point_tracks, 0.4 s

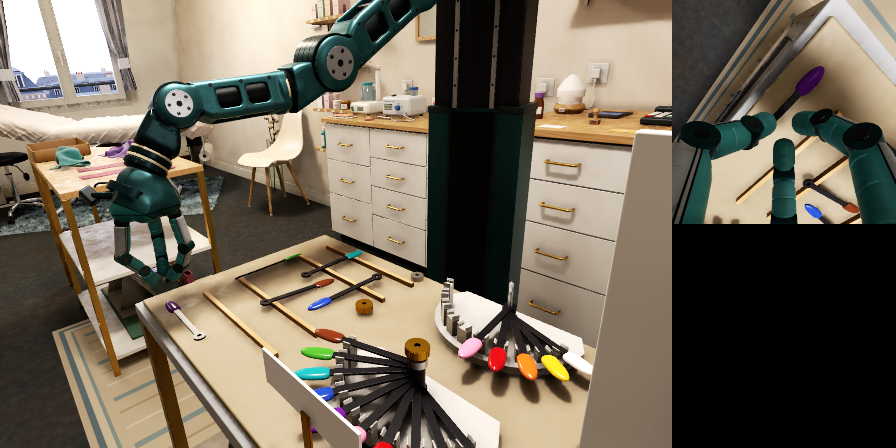R -263 71 654, 6 93 36, 64 -31 70, 15, tips 0 -16 152, 14 8 153, -13 8 152. Base. Camera 377, -6 -93 -35
0: (144.0, 194.2, 0.611)
1: (150.4, 274.5, 0.641)
2: (172.0, 265.5, 0.666)
3: (0.000, -0.016, 0.152)
4: (0.014, 0.008, 0.153)
5: (-0.013, 0.008, 0.152)
base: (0.000, 0.000, 0.000)

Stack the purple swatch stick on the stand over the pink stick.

0: (148.0, 211.1, 0.620)
1: (154.1, 289.4, 0.651)
2: (175.3, 280.0, 0.676)
4: (0.014, 0.009, 0.153)
